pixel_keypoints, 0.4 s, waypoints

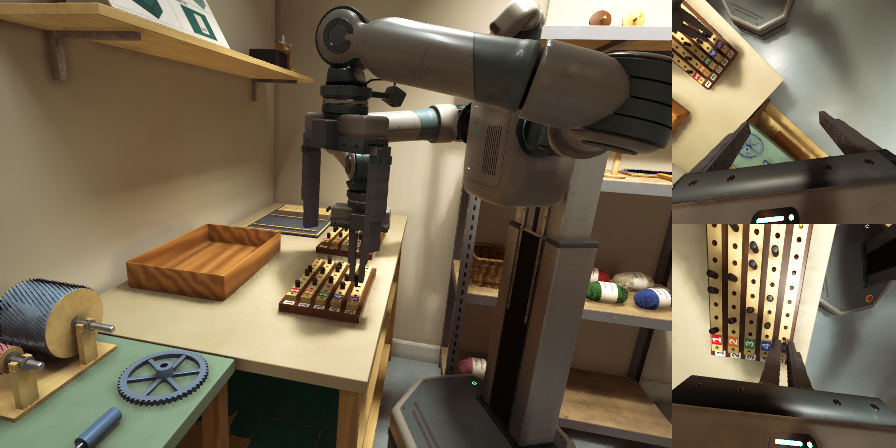R 49 121 942, -5 96 26, 97 10 -21, 11. L 4 9 595, -5 96 27, 64 24 -74, 128. Base. Camera 1229, 5 -96 -26

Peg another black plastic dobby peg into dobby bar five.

R523503502514575501524578503 L507385502536527500472490502 B500500500
